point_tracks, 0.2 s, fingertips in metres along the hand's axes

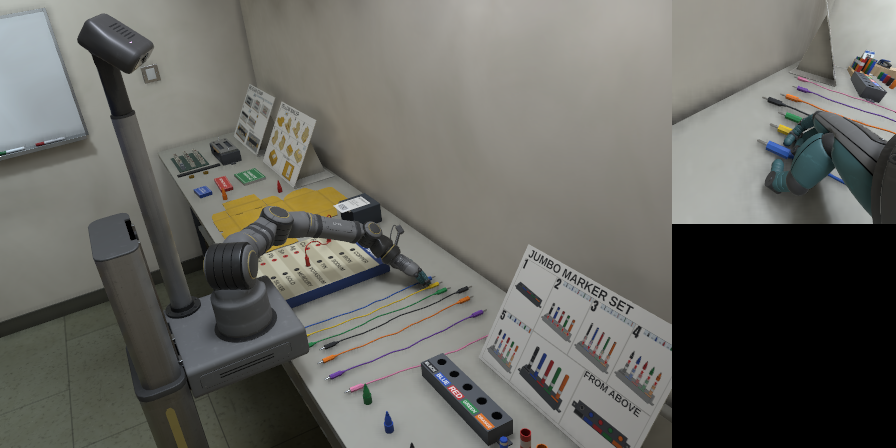R 264 168 1765, 61 58 55, 42 35 -84, 13, tips 14 21 90, 14 58 91, 5 37 62. Base. Camera 981, -14 -88 -45
0: (401.8, 257.6, 1.699)
1: (420.9, 277.3, 1.779)
2: (427.0, 282.1, 1.751)
3 thumb: (0.014, 0.021, 0.090)
4 index: (0.014, 0.058, 0.091)
5 middle: (0.005, 0.037, 0.062)
base: (0.000, 0.000, 0.000)

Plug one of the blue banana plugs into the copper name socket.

0: (402.1, 258.8, 1.701)
1: (421.2, 278.3, 1.780)
2: (427.2, 283.2, 1.753)
5 middle: (0.005, 0.037, 0.061)
